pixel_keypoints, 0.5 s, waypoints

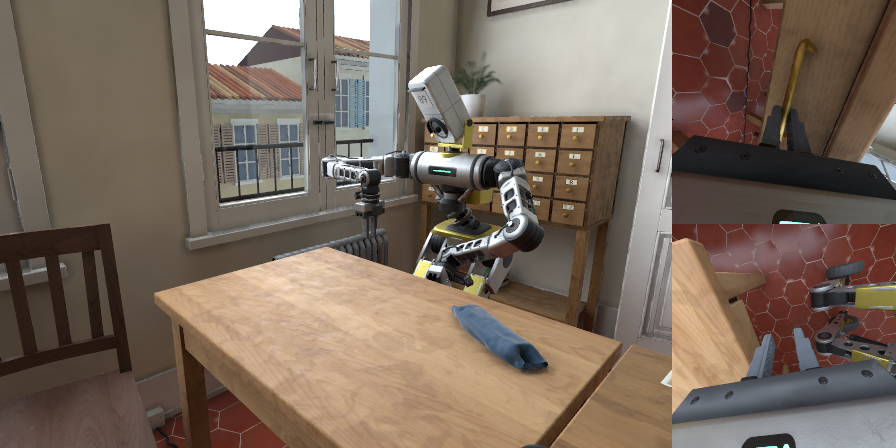R 125 36 1552, 1 97 24, 74 -17 66, 28. L 286 255 1305, -51 69 -51, -41 -72 -56, 10. Base. Camera 1210, -1 -97 -24

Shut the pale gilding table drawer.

R533466500 L604578496588618497589623493 B500500500
